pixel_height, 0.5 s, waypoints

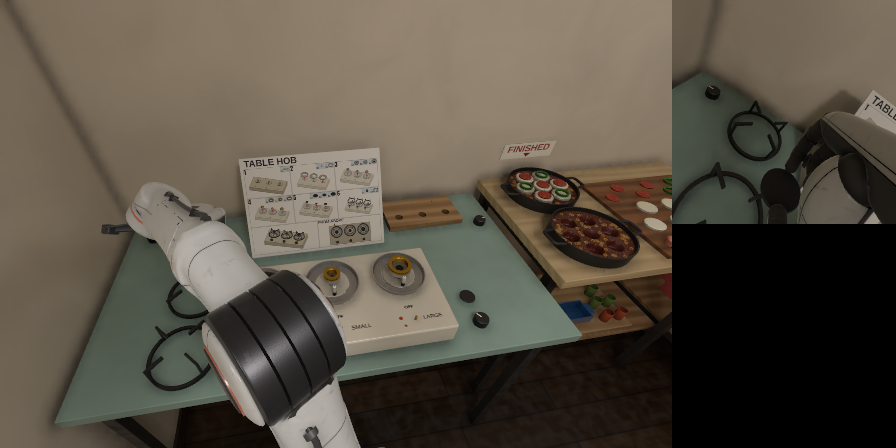R -349 625 583, -3 100 2, -8 -2 100, 30, tips 23 31 156, 23 102 159, 9 64 89, -14 61 79, -31 59 73. Base. Camera 762, 0 67 74, 100 0 0

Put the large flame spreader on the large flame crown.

R278247147500561501484t499507499i501493498m500500500r500500500l501500501 B500500500
